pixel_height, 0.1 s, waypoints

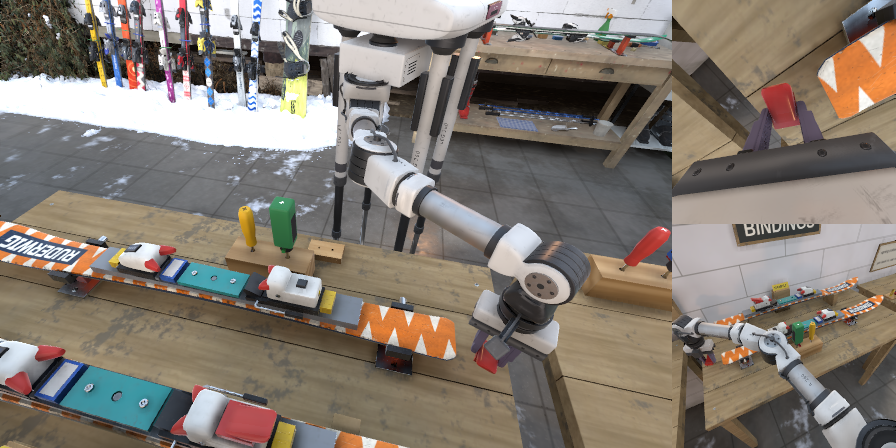R 289 532 252, 0 100 0, -83 0 55, 35. Base. Camera 604, 2 67 74, 100 -3 0

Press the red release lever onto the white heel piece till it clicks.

R483342094501489500465 B500500500
